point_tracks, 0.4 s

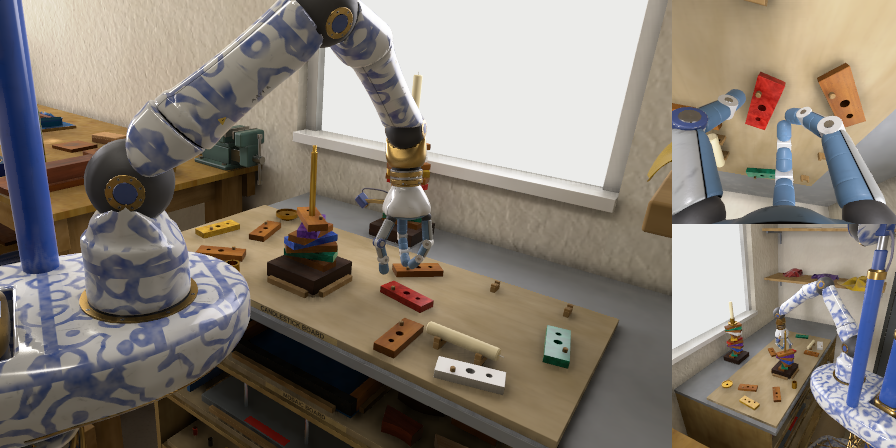R 136 71 1026, 4 97 23, 82 -16 55, 35, tips 0 -56 147, 9 5 147, -8 5 146. Base. Camera 499, 5 -93 -36
0: (405.4, 198.6, 0.999)
1: (395.2, 262.8, 1.011)
2: (416.3, 257.1, 1.041)
3: (0.000, -0.056, 0.147)
4: (0.009, 0.005, 0.147)
5: (-0.008, 0.005, 0.146)
base: (0.000, 0.000, 0.000)

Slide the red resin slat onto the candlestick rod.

0: (404.2, 201.2, 1.000)
1: (394.5, 265.4, 1.012)
2: (415.0, 259.3, 1.043)
4: (0.008, 0.005, 0.146)
